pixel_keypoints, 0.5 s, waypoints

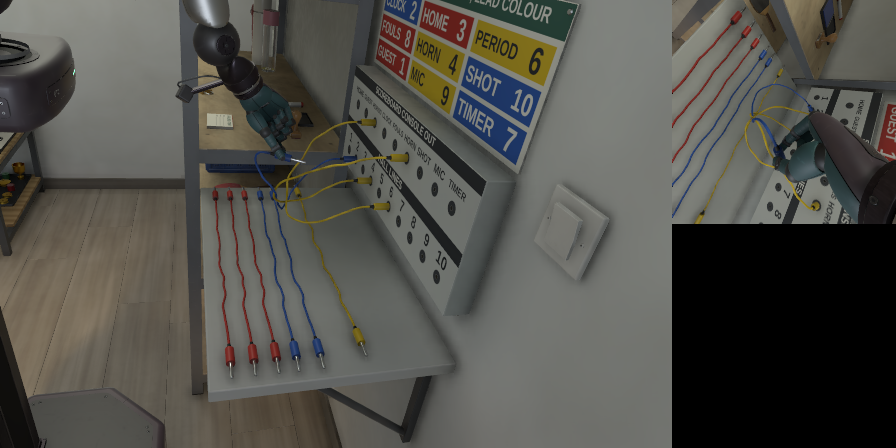R -106 -139 937, 47 87 14, 7 -20 98, 2, tips 16 34 124, 16 59 126, 7 45 62, -10 43 55, -22 42 50. Base. Camera 607, 13 -85 -51

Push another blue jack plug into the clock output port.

R455278548491350555489351548t504533485i507467482m500500501r500500500l500500500 B500500500
